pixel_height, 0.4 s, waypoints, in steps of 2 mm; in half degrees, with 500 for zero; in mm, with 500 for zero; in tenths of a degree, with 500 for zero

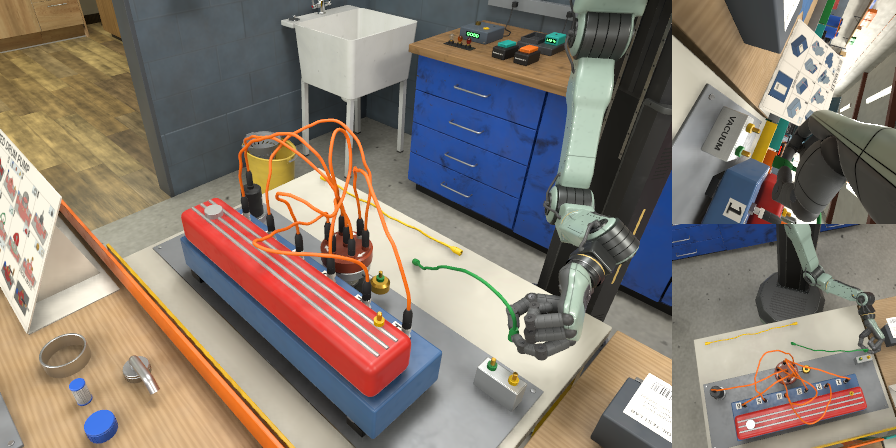R 296 670 590, -93 37 -1, 2 1 -100, 1, tips 22 42 127, 25 69 130, 8 54 75, -14 52 67. Base. Camera 1618, 0 59 81, 100 1 0

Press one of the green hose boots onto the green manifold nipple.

R493339469499499499499t505526485i505475482m500500500r500499500 B500500500
